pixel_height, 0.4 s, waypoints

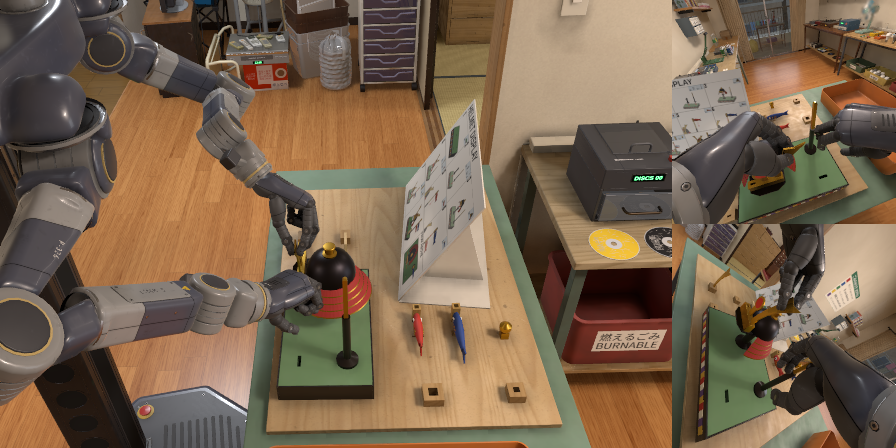R -84 784 717, 31 94 12, 56 -28 78, 32, tips 15 23 124, 24 70 125, 6 70 125, -10 41 66, -21 39 60. L -95 722 824, 4 87 -49, -100 3 -3, 0, tips 15 -41 125, 24 -54 125, 7 -54 126, -10 -43 56, -21 -41 51. Base. Camera 975, -2 63 78, 100 3 0

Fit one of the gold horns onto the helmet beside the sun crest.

R301316191500500500501t500500500i500500500m500500500r500500499l500500500 L295246254500500501505t500504500i500496500m500496500r500501500l500500501 B500500500
